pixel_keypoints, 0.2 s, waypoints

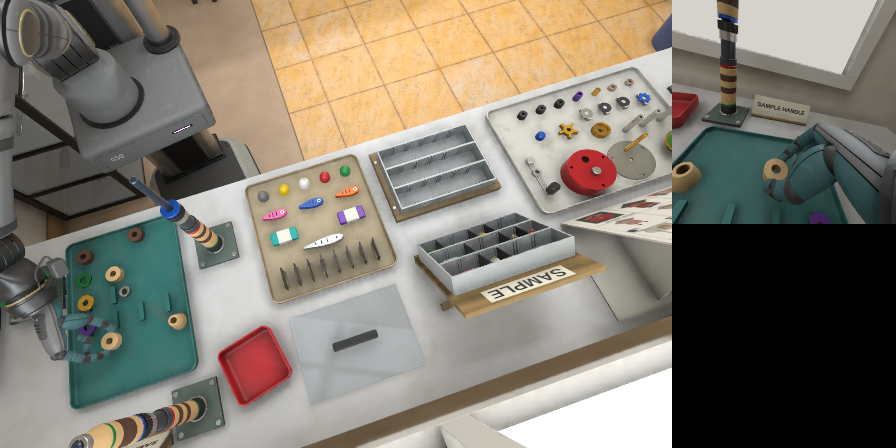R -399 204 605, 55 33 77, -7 93 -36, 14, tips 12 20 104, 13 58 105, 5 37 60. Base. Camera 1419, -6 -35 -93

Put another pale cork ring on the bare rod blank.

R159628335264618370263638376t501511498i501490498m500500495
